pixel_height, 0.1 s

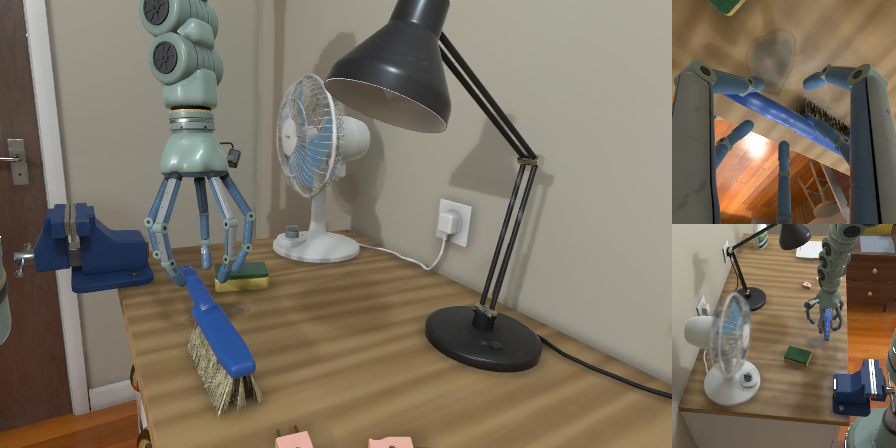R -178 230 562, 9 99 -12, 22 -14 -96, 78, tips 0 -45 191, 43 -14 191, 26 36 192, -26 36 191, -43 -14 191. Camera 320, 2 26 97, 100 -6 0

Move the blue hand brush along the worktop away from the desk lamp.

R204280073500500499501t500501500i500500500m500500500r500500500l500500500
